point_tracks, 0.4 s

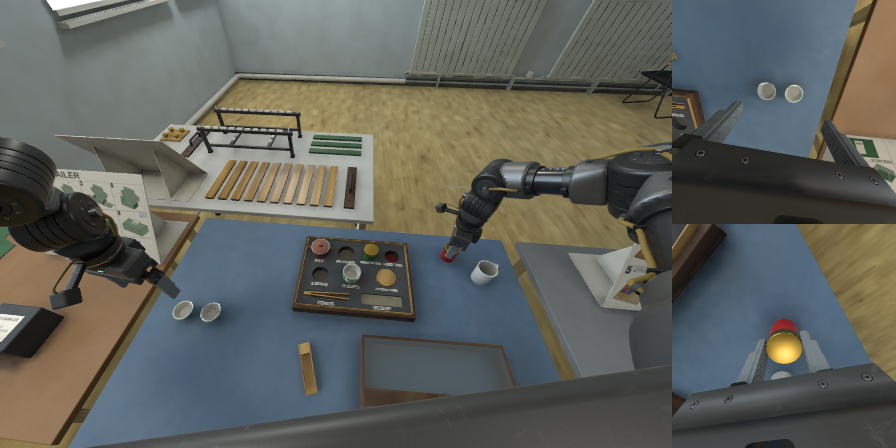R 374 81 781, 0 65 76, 51 -66 55, 44. L -396 131 507, 0 65 76, -98 -15 13, 110. Base. Camera 693, 0 -65 -76
0: (465.7, 224.2, 0.690)
1: (448.0, 255.3, 0.764)
2: (452.8, 241.0, 0.799)
10: (104.9, 254.0, 0.415)
11: (120.0, 279.6, 0.516)
12: (174.1, 291.3, 0.498)
base: (0.000, 0.000, 0.000)

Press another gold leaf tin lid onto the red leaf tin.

0: (459.4, 217.0, 0.663)
1: (442.0, 248.9, 0.739)
2: (446.6, 236.6, 0.769)
10: (105.8, 253.3, 0.416)
11: (120.6, 279.1, 0.516)
12: (174.7, 290.7, 0.499)
